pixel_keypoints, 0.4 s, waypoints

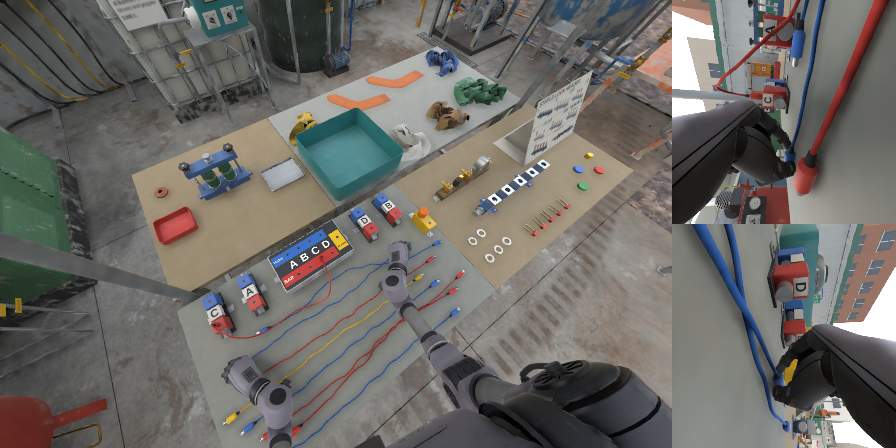R 281 107 934, 66 -7 75, -33 -92 21, 6, tips 13 31 124, 22 61 125, 5 44 74, -11 40 66, -27 38 60. L -337 486 745, -75 45 49, 41 89 -18, 5, tips 13 -32 124, 22 -61 126, 5 -43 74, -11 -40 66, -27 -38 60. Base. Head -24 64. Camera 899, 0 -45 -90

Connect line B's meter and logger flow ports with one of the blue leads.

R551547490565542492565537490t502508498i499491497m500500499r500500500l500500499 L417713491397723493396716491t503482493i499518492m500500497r500500497l500500498 B500500500
